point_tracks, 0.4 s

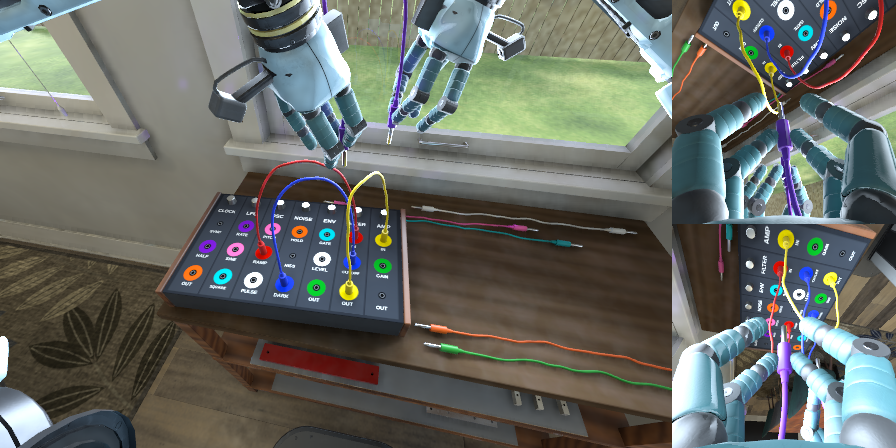R 104 -159 392, -35 65 68, 9 74 -67, 25, tips 19 -21 131, 19 20 131, -19 13 133, -19 -12 133. L -7 -104 343, 24 42 88, -59 -65 47, 27, tips 19 20 131, 19 -22 131, -19 -12 133, -19 13 134. Base. Camera 536, 0 -67 -75
0: (464.4, 12.3, 0.310)
1: (404.3, 103.8, 0.406)
2: (412.6, 118.5, 0.377)
3: (0.019, -0.021, 0.131)
4: (0.019, 0.020, 0.131)
5: (-0.019, 0.013, 0.133)
6: (-0.019, -0.012, 0.133)
10: (293.9, 44.6, 0.238)
11: (318.7, 130.3, 0.354)
12: (340.5, 149.3, 0.332)
13: (0.019, 0.020, 0.131)
14: (0.019, -0.022, 0.131)
15: (-0.019, -0.012, 0.133)
16: (-0.019, 0.013, 0.134)
base: (0.000, 0.000, 0.000)

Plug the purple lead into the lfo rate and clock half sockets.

0: (463.9, 12.1, 0.310)
1: (403.9, 103.7, 0.406)
2: (412.1, 118.4, 0.376)
5: (-0.019, -0.002, 0.127)
6: (-0.019, 0.002, 0.127)
10: (292.7, 45.1, 0.238)
11: (317.8, 130.5, 0.354)
12: (339.6, 149.6, 0.333)
13: (0.019, 0.021, 0.131)
15: (-0.019, 0.000, 0.128)
16: (-0.019, 0.002, 0.129)
base: (-0.007, 0.115, 0.000)
